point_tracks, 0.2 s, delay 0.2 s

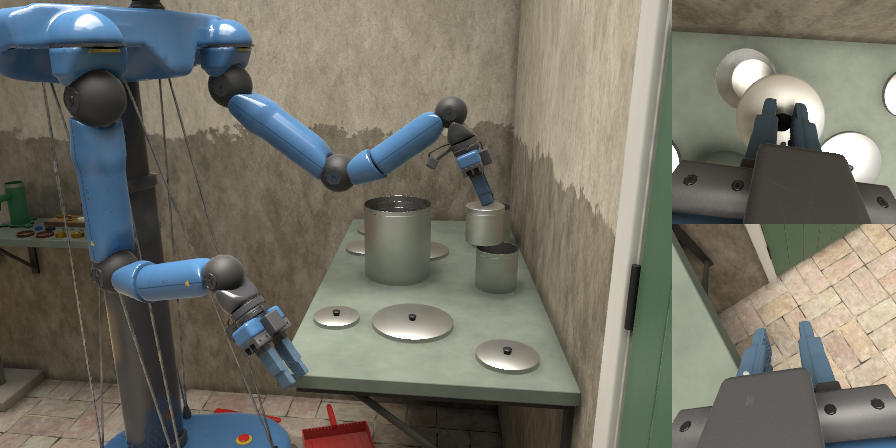R -77 272 1037, 59 80 -14, -53 25 -81, 30. L 362 -61 1382, 41 90 13, -30 27 -92, 16. Base. Camera 584, -3 -96 -28
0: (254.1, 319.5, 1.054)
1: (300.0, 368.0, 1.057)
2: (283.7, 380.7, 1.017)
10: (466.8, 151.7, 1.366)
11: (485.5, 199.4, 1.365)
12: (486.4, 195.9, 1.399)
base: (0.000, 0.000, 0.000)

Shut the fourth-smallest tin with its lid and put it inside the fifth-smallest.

0: (254.0, 319.4, 1.054)
1: (299.9, 367.9, 1.057)
2: (283.6, 380.6, 1.017)
10: (481.7, 152.4, 1.404)
11: (500.6, 197.5, 1.415)
12: (500.0, 195.6, 1.434)
